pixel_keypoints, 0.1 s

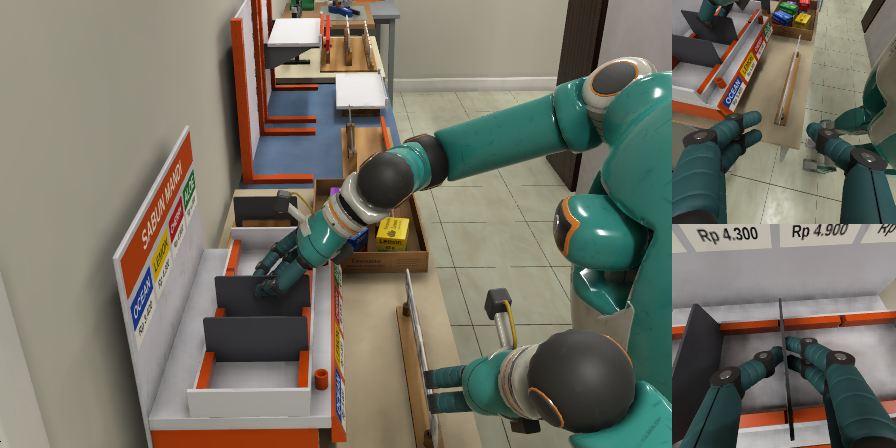R -101 86 948, -70 60 38, 4 -50 87, 0, tips 0 -7 144, 12 7 146, -12 7 145. L 144 167 707, -12 24 96, 98 -10 15, 49, tips 0 34 146, 12 -33 147, -12 -33 147. Base. Camera 683, -1 -88 -47

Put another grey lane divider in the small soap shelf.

R485514500426599498428583502t500498500i500500500m500500500 L679735500669730500602744499t500501500i500499500m500499500 B500500500
